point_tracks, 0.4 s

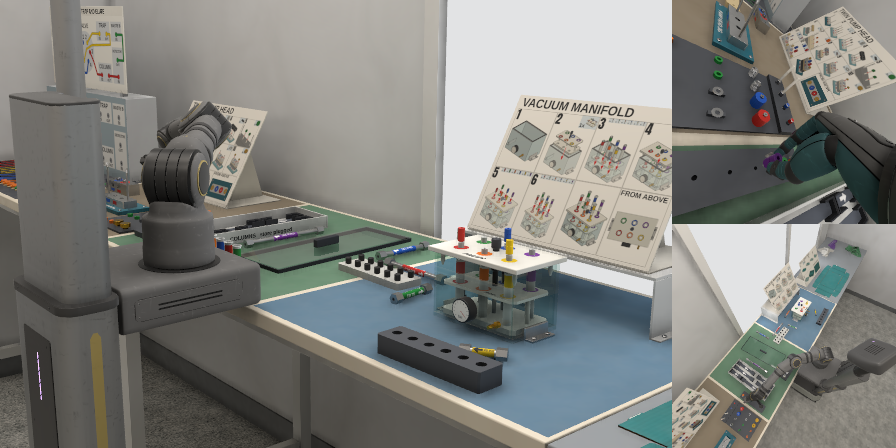R -387 -51 2320, 0 97 23, 11 -23 97, 2, tips 13 28 105, 14 48 106, 5 37 56. Base. Camera 553, 0 -97 -23
0: (180.9, 156.5, 2.292)
1: (181.7, 204.1, 2.309)
2: (184.1, 202.3, 2.330)
3: (0.013, 0.028, 0.105)
4: (0.014, 0.048, 0.106)
5: (0.005, 0.037, 0.056)
base: (0.000, 0.000, 0.000)

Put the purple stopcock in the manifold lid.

0: (181.0, 154.4, 2.291)
1: (182.0, 202.0, 2.308)
2: (184.2, 200.3, 2.328)
3: (0.014, 0.038, 0.102)
4: (0.015, 0.038, 0.103)
5: (0.005, 0.037, 0.055)
